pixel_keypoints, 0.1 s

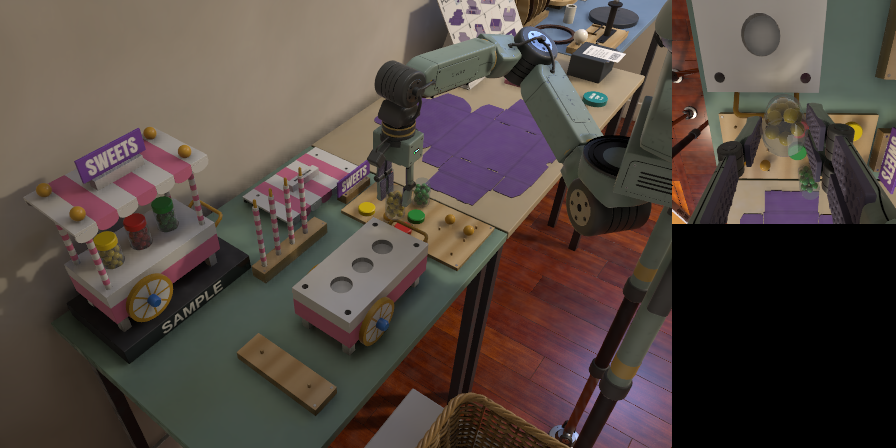R 123 -64 1198, 4 75 66, -77 -40 49, 40. Base. Camera 936, -3 -75 -66

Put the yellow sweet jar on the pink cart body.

R540399465550481469530466466 B500500500
